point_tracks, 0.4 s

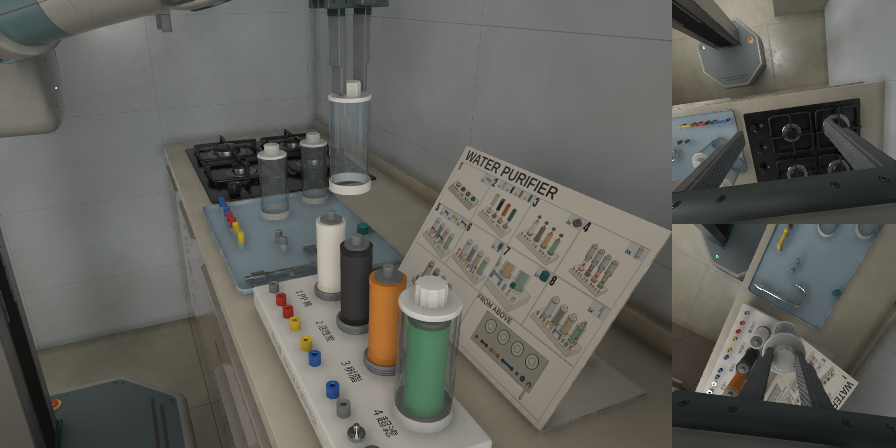R 23 -231 868, 1 91 40, 75 -28 60, 35. L -471 -541 1433, 1 91 40, -38 -37 85, 128. Base. Camera 532, -1 -91 -40
0: (348.8, 5.3, 0.819)
1: (336.4, 85.6, 0.851)
2: (360.6, 81.8, 0.884)
10: (156.5, -23.3, 1.385)
11: (160.3, 23.8, 1.496)
12: (165.8, 26.6, 1.370)
base: (0.000, 0.000, 0.000)

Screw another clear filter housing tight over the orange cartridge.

0: (365.6, -16.4, 0.702)
1: (361.1, 76.7, 0.742)
2: (367.5, 74.8, 0.758)
10: (156.4, -23.3, 1.384)
11: (160.2, 23.8, 1.496)
12: (165.7, 26.6, 1.370)
